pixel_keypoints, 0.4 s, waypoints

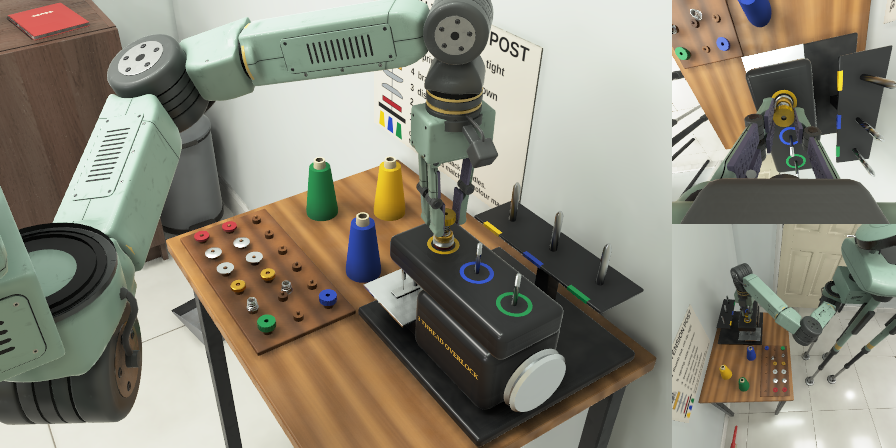R 140 -15 888, 4 81 59, 94 -22 24, 24. Base. Camera 715, -3 -80 -59

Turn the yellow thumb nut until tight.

R613356500594475516621488484 B500500500
